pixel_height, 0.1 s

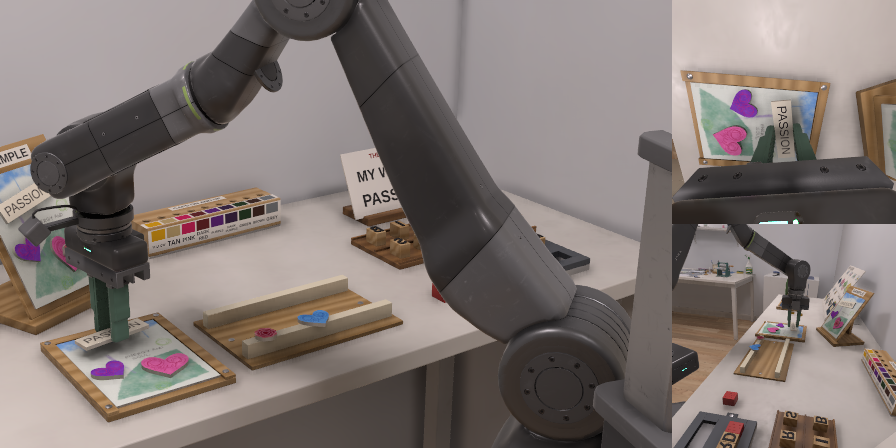R -268 563 1164, 0 100 0, -70 0 71, 25. Camera 603, 0 35 94, 100 -1 0

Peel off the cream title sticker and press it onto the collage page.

R110327037500499500491
